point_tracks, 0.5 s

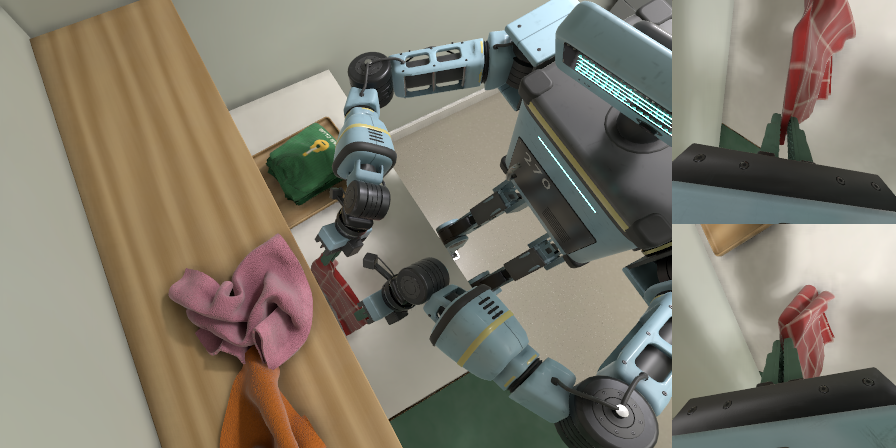R -19 80 865, -37 60 71, 75 -25 61, 3. L 60 196 826, -46 46 76, 75 -27 61, 11. Base. Camera 1044, 0 -35 -94
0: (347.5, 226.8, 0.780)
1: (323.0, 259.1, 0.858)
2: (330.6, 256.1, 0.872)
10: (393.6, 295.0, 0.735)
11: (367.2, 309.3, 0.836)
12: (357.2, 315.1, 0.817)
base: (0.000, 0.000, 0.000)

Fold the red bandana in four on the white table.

0: (345.0, 227.6, 0.775)
1: (314.7, 262.4, 0.838)
2: (320.8, 260.4, 0.853)
10: (392.6, 295.0, 0.730)
11: (358.8, 314.5, 0.817)
12: (351.1, 319.0, 0.797)
